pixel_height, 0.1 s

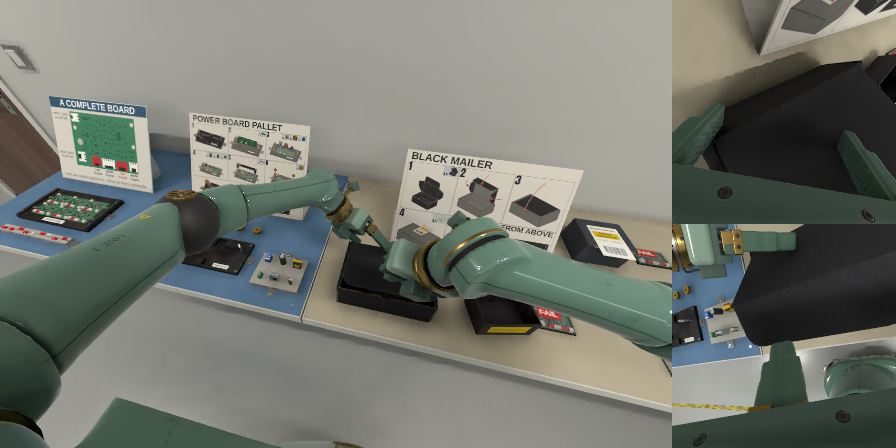R 103 413 271, -27 85 46, 89 40 -21, 0. L 91 534 447, 62 78 -12, 56 -54 -63, 108. Base. Camera 633, 0 72 70, 100 0 0

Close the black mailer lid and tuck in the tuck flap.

R372271214480497490500 L370243099500500500499 B500500500
